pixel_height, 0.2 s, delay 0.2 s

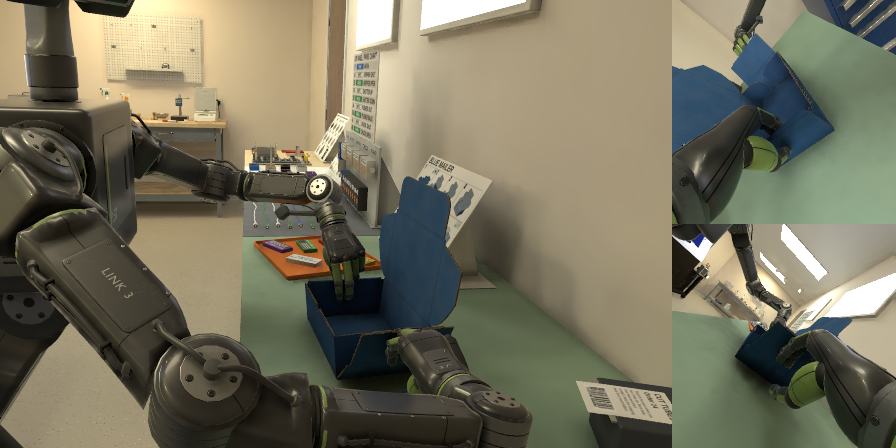R 111 401 674, -12 69 72, -25 -72 65, 33, tips 15 22 125, 24 71 125, 6 71 125, -10 41 66, -22 39 60. L 27 423 1026, 15 99 -5, -25 9 96, 4, tips 16 -48 121, 24 -66 126, 6 -67 126, -10 -43 55, -22 -42 51. Base. Camera 473, 1 26 97, 100 -4 0

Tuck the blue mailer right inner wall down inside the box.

R389339097514498504499t500500500i500499500m500500500r500500500l500500499 L338295041501500502496t501483491i498512497m499511495r500500500l500500500 B500500500
